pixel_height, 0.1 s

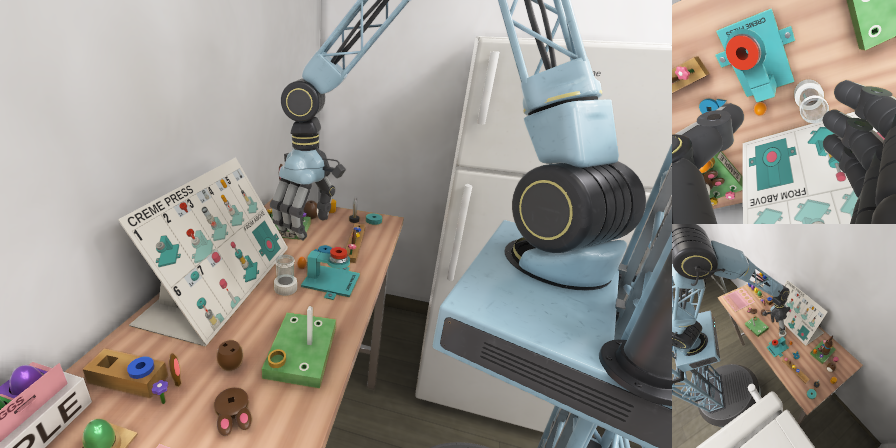R -52 409 839, 4 100 -2, -63 1 -78, 78, tips 0 -52 176, 30 55 178, 0 49 178, -30 55 178. Base. Camera 603, 1 45 89, 100 -3 0

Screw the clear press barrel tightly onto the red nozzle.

R290228173500461503501t500499500i500497500m500500500r500497500 B500500500
